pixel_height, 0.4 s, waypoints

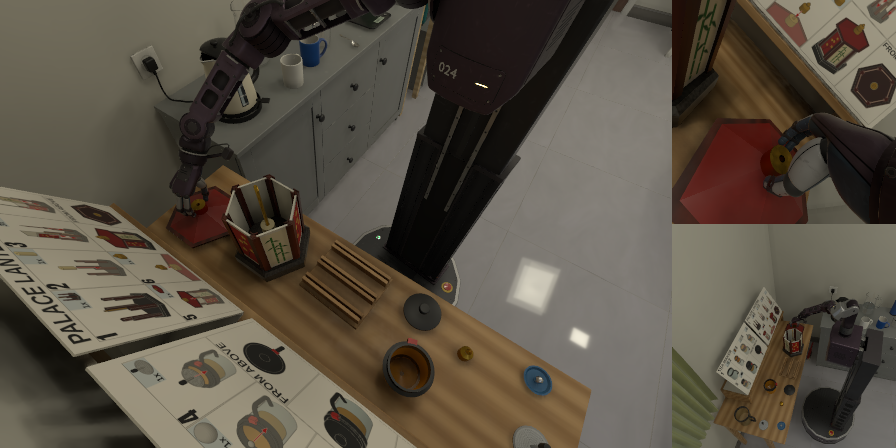R -353 675 488, -3 100 -6, -42 -7 -90, 42, tips 13 12 105, 20 68 105, 6 67 105, -8 34 55, -18 33 50. Base. Camera 732, 1 84 54, 100 -1 0

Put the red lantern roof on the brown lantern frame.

R198205053500500500506t499496500i500501500m500503500r500500501l500500501 B500500500
